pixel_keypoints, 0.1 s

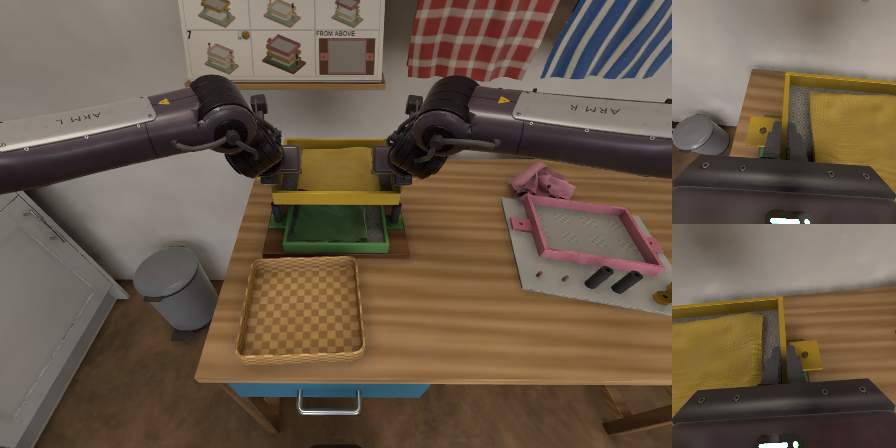R 123 -125 641, 1 -9 100, 100 0 -1, 8. L -121 -126 642, 0 -8 100, 100 0 0, 8. Base. Head 0 47. Camera 594, 0 -68 -73

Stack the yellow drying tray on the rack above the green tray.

R568403503551414503560414503 L431402503448413503440413503 B500500500
